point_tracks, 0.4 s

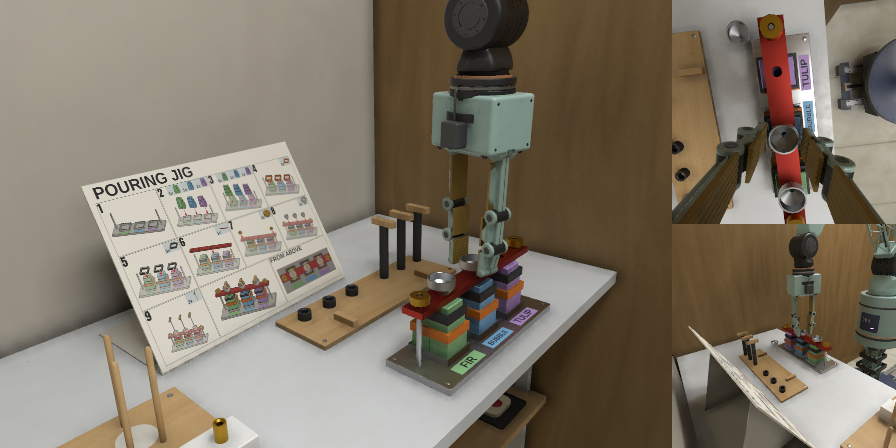R 210 44 819, 3 95 32, 52 26 -81, 48. Camera 456, -3 -95 -32
0: (476.2, 175.7, 0.781)
1: (456.1, 245.4, 0.847)
2: (488.7, 258.9, 0.792)

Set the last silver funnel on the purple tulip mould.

0: (477.5, 161.3, 0.776)
1: (457.3, 232.8, 0.841)
2: (490.2, 245.2, 0.786)
